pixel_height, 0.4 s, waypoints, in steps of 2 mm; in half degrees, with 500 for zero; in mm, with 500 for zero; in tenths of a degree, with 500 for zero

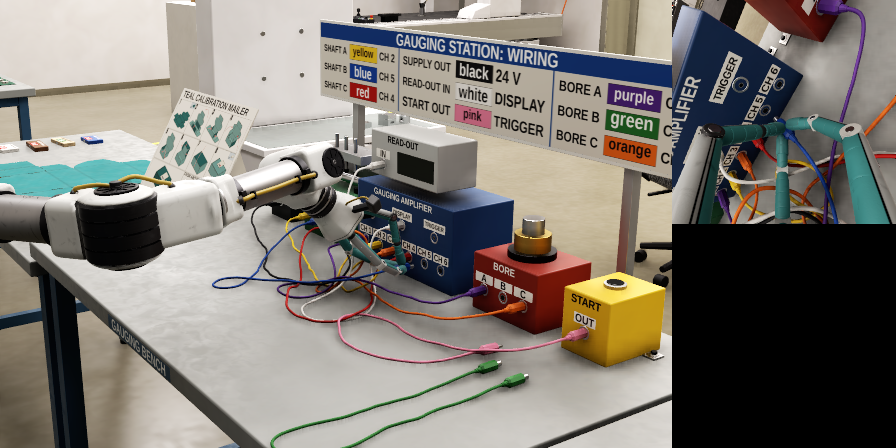R 107 546 1598, 64 66 40, -56 76 -34, 5, tips 0 -5 196, 10 4 198, -11 4 198. Base. Camera 1447, 0 28 96, 100 1 0

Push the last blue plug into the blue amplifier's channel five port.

R400263451501499497506t500511496i476488489m523489490 B500500500
